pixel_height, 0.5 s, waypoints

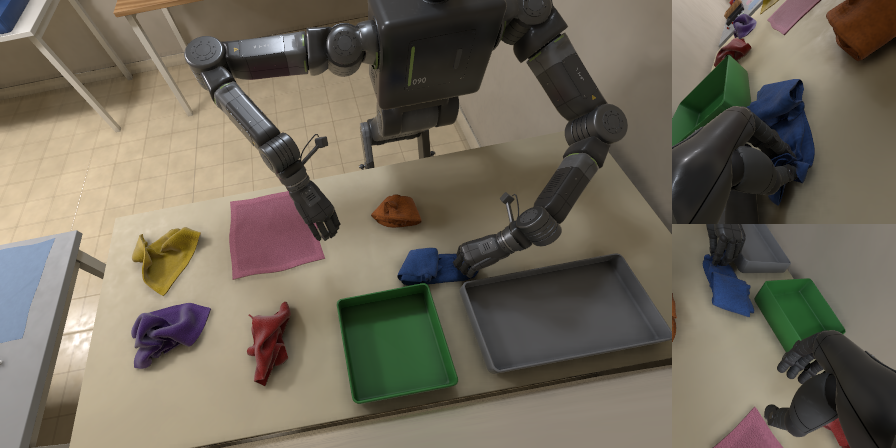R -104 747 430, 0 100 0, 64 0 -77, 41, tips 15 19 125, 21 75 126, 4 75 125, -13 76 121, -28 77 109. L 268 892 363, -11 99 -2, 98 11 16, 0, tips 14 -38 125, 20 -54 126, 4 -52 126, -13 -47 122, -28 -49 109. Base. Camera 910, -9 87 49, 99 10 0

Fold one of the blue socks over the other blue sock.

R324222163500500500501t500500500i500500500m500500500r500500500l500500500 L462260026501500495499t505464482i499520491m501510495r500500500l500500500 B500500500
